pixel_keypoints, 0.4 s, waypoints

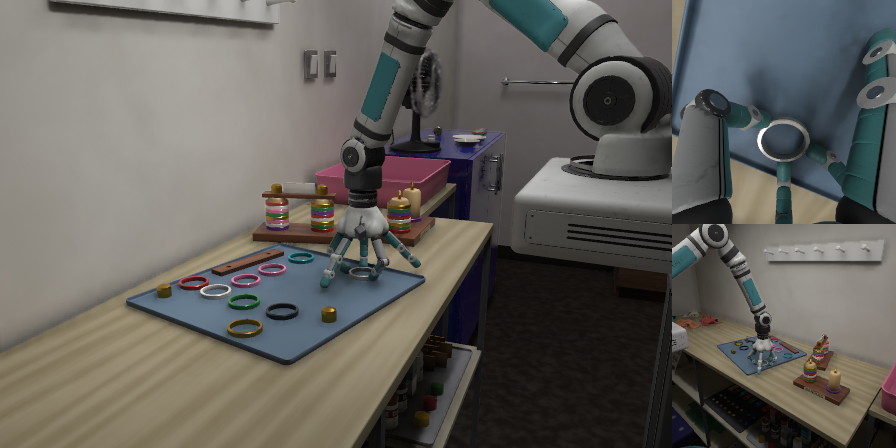R 56 105 1258, 1 97 25, -52 -21 83, 54, tips 0 -36 135, 112 -37 129, 20 28 135, -20 27 135, -113 -37 129. Base. Camera 443, 0 -96 -27

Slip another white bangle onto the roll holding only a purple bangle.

R526490500533579505517566496t500502503i495502504m500499501r500500501l505502505 B500500500
